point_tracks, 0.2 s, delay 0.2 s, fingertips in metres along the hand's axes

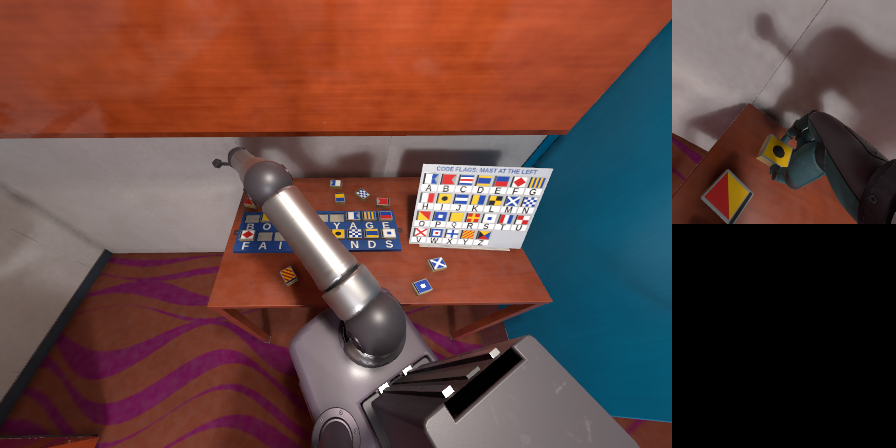R -335 -185 979, 0 59 81, -2 -81 59, 23, tips 15 21 124, 15 73 125, 7 44 64, -10 42 57, -22 42 52. Base. Camera 746, 0 -59 -81
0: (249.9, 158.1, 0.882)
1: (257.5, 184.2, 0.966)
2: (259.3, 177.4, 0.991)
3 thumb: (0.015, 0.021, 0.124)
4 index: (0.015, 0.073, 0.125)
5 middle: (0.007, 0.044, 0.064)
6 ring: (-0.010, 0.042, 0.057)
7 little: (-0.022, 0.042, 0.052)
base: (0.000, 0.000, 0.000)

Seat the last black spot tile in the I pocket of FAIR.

0: (246.8, 175.0, 0.814)
1: (258.4, 199.2, 0.905)
2: (255.6, 195.2, 0.919)
3 thumb: (0.016, 0.032, 0.122)
4 index: (0.016, 0.061, 0.123)
6 ring: (-0.010, 0.043, 0.056)
7 little: (-0.022, 0.042, 0.051)
